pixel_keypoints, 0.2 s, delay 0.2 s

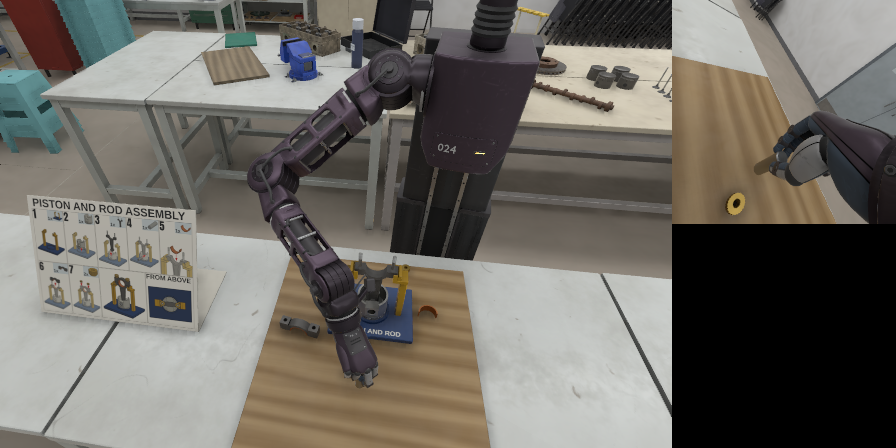R 50 286 703, 0 73 68, 46 60 -65, 10, tips 13 27 104, 19 50 105, 5 51 105, -8 34 48, -18 34 43. Base. Camera 789, 0 -74 -68

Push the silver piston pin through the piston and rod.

R499591563487650530492661539t502519493i498490496m499490495r500500500l500500500 B500500500
